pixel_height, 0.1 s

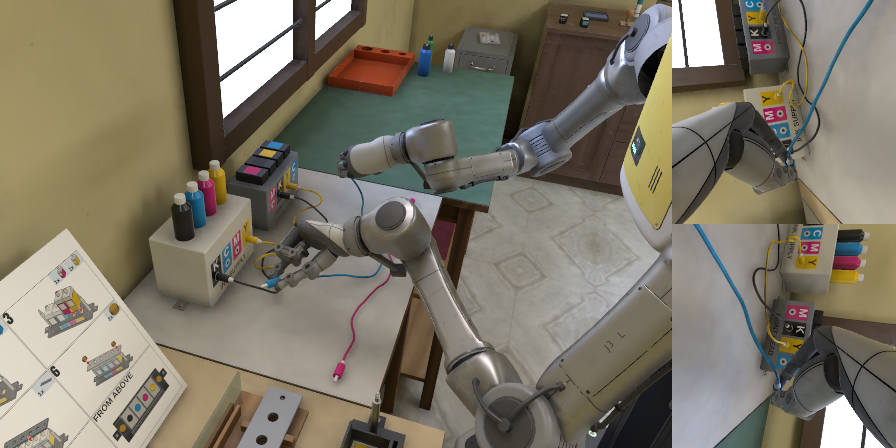R 53 640 1106, -35 57 74, -90 1 -43, 0, tips 17 38 134, 19 62 136, 7 48 69, -11 45 61. L -70 640 733, -72 57 -38, 46 -1 -89, 1, tips 17 -39 135, 17 -62 136, 7 -49 68, -11 -46 61. Base. Camera 727, 2 58 81, 100 -4 0

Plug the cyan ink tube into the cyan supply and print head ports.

R330170087499469500499t504525490i503474488m500500500r500501499 L266264087501531500499t503473489i505527488m500500500r500499500 B500500500
